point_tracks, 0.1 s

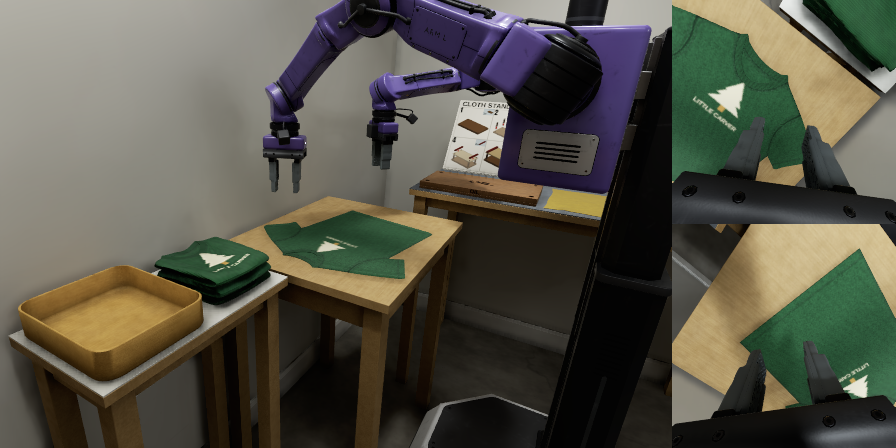R 134 -181 1234, -3 94 34, 38 33 -87, 42. L -123 -91 1005, -3 94 34, -99 -6 9, 42. Base. Camera 1149, 4 -94 -34
0: (382.6, 121.3, 1.193)
1: (375.0, 160.4, 1.260)
2: (384.8, 164.6, 1.207)
10: (284.0, 135.7, 0.965)
11: (272.0, 184.9, 1.008)
12: (297.1, 186.3, 1.003)
base: (0.000, 0.000, 0.000)

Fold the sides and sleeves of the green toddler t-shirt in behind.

0: (377.7, 128.7, 1.207)
1: (369.3, 167.0, 1.273)
2: (381.2, 171.2, 1.223)
10: (282.9, 143.2, 0.975)
11: (271.7, 190.9, 1.024)
12: (295.2, 193.6, 1.008)
